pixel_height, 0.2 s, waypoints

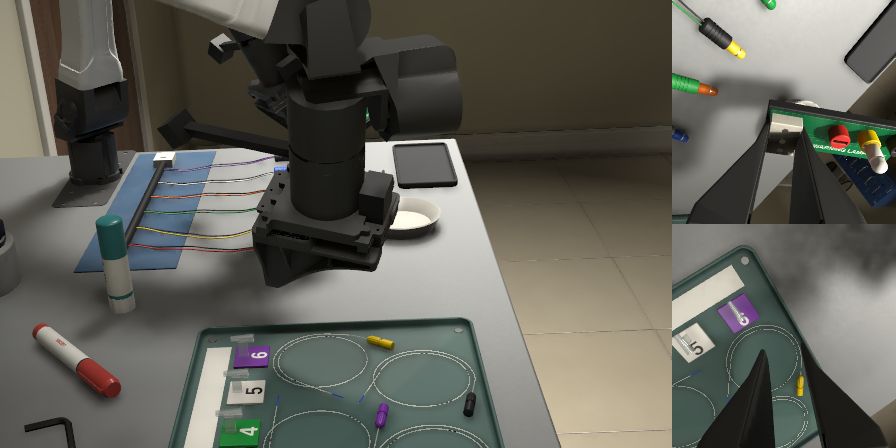R -66 359 706, -5 95 32, 30 -29 91, 26. L -45 342 999, 42 90 11, 80 -42 43, 21. Camera 447, -2 42 91, 100 5 0

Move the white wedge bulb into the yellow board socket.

R277265087500500500500 L333129099491475504490
